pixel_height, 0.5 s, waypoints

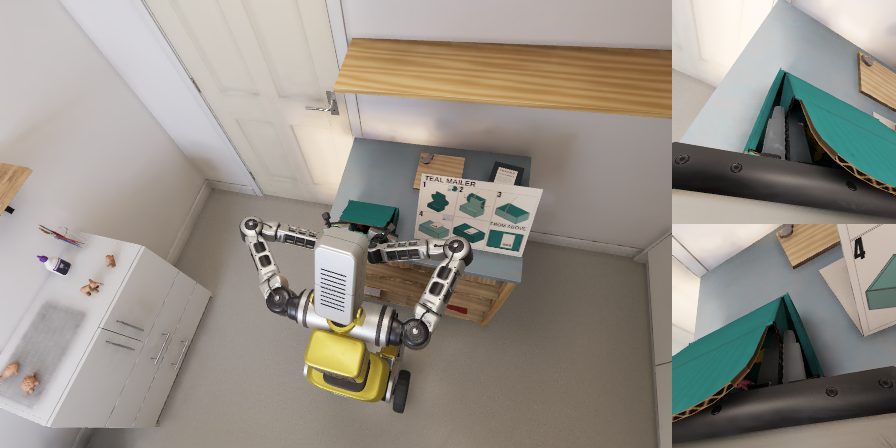R -26 1389 724, 24 54 81, 90 19 -40, 2. L -197 1390 773, 22 54 81, 97 -19 -14, 2. Base. Camera 1506, -15 87 47, 99 17 0

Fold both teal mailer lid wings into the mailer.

R387225113497499501499 L344217114497500500516 B500500500
